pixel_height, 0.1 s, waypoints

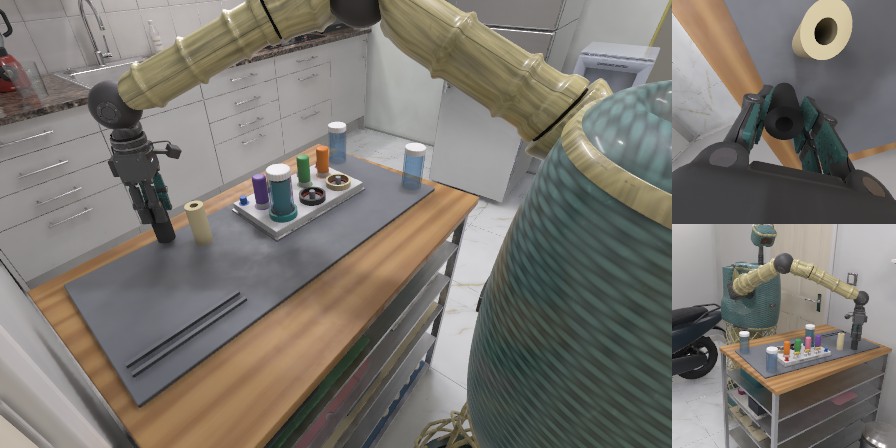R -408 443 660, 0 100 0, 15 0 -99, 37. Base. Camera 546, -1 60 80, 100 2 0

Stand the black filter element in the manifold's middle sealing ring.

R152201124501500501495 B500500500
